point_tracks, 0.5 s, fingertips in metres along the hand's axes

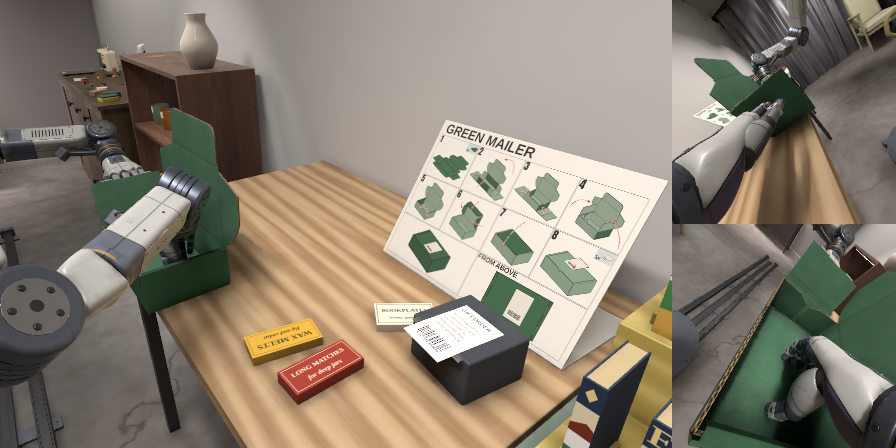R -310 91 895, 1 89 45, -53 -38 76, 70, tips 15 4 124, 21 89 125, 4 89 125, -13 90 122, -27 90 109. L -500 -38 1108, 27 96 8, -55 8 83, 30, tips 56 -104 75, 27 -143 97, 4 -153 103, -18 -145 97, -39 -122 87. Base. Camera 1293, 0 -90 -44
0: (163.4, 214.4, 0.840)
1: (181.2, 281.3, 0.861)
2: (168.6, 260.1, 0.929)
3 thumb: (0.015, 0.004, 0.124)
4 index: (0.021, 0.089, 0.125)
5 middle: (0.004, 0.089, 0.125)
6 ring: (-0.013, 0.090, 0.122)
7 little: (-0.027, 0.090, 0.109)
10: (110.7, 158.7, 1.098)
11: (124.6, 208.4, 1.128)
12: (128.2, 206.1, 1.087)
13 thumb: (0.056, -0.104, 0.075)
14 index: (0.027, -0.143, 0.097)
15 middle: (0.004, -0.153, 0.103)
16 ring: (-0.018, -0.145, 0.097)
17 little: (-0.039, -0.122, 0.087)
base: (0.000, 0.000, 0.000)

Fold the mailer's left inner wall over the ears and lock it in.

0: (164.2, 218.7, 0.845)
1: (181.6, 285.9, 0.861)
2: (168.8, 264.8, 0.932)
5 middle: (0.003, 0.096, 0.127)
7 little: (-0.028, 0.092, 0.108)
10: (114.7, 153.8, 1.056)
11: (127.8, 204.9, 1.096)
12: (132.4, 204.4, 1.055)
15 middle: (0.003, -0.156, 0.097)
16 ring: (-0.018, -0.144, 0.098)
17 little: (-0.040, -0.123, 0.084)
